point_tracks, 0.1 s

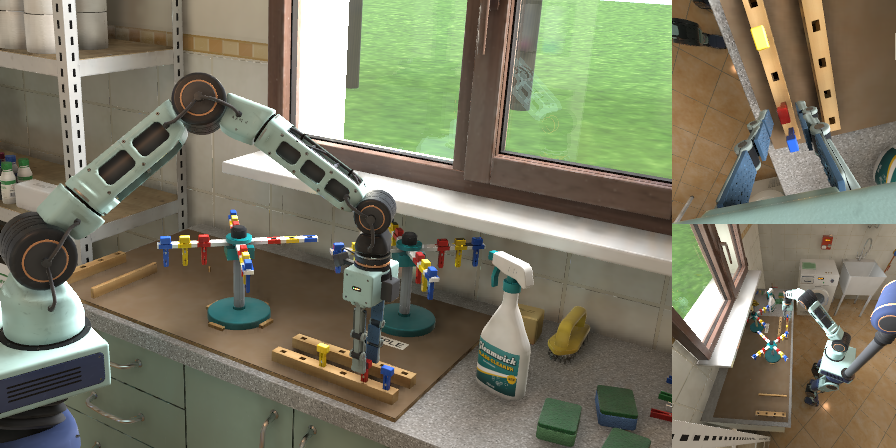R 56 243 1464, -4 94 34, 55 -26 79, 36. Base. Camera 1695, 4 -94 -33
0: (368.9, 295.6, 1.424)
1: (357.1, 360.9, 1.442)
2: (373.0, 349.1, 1.486)
base: (0.000, 0.000, 0.000)

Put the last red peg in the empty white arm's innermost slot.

0: (368.9, 295.3, 1.424)
1: (362.3, 356.7, 1.456)
2: (368.0, 352.4, 1.472)
